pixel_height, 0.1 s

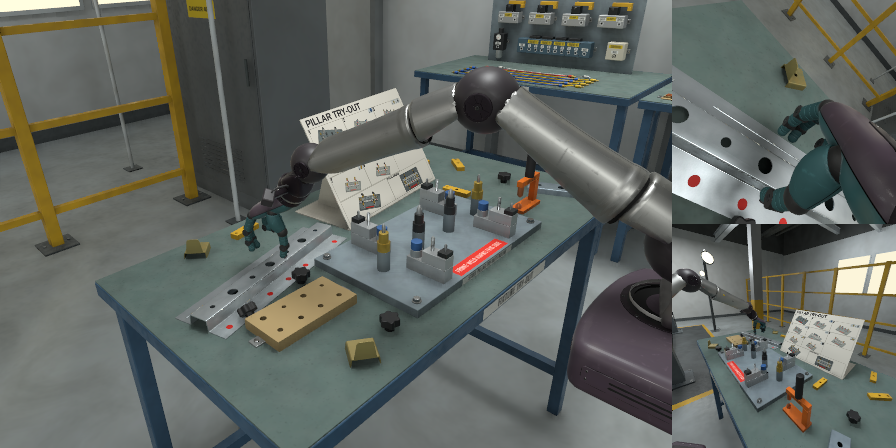R -166 545 986, 0 100 0, -85 0 52, 63, tips 15 8 124, 24 86 125, 6 86 125, -10 40 66, -21 39 60. Base. Camera 591, -2 45 89, 100 4 0

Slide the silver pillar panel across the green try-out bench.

R269261012500500499488t501511500i500495500m500495499r500501498l500500498 B500500500
